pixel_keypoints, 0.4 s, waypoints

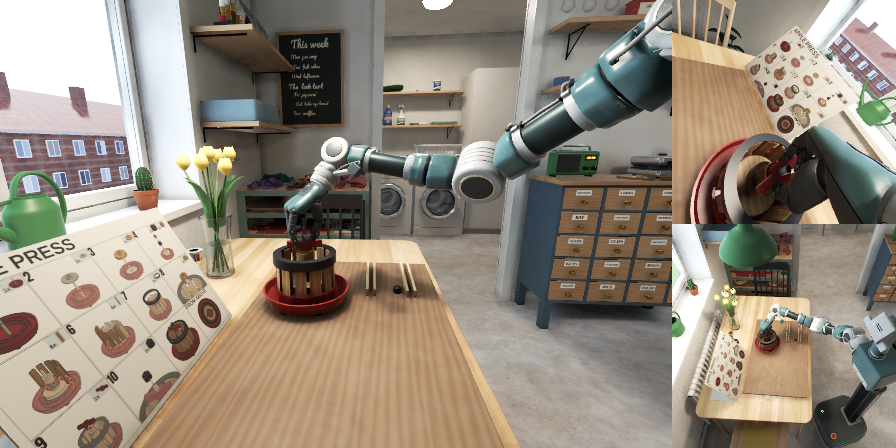R -74 41 760, 1 97 24, -85 13 -50, 11, tips 13 29 123, 17 65 124, 7 44 69, -10 40 61, -21 40 55. Base. Camera 1136, -1 -97 -24

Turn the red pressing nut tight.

R466450502473526488464525514t508535484i506462482m500500496r500500497l500501497 B500500500
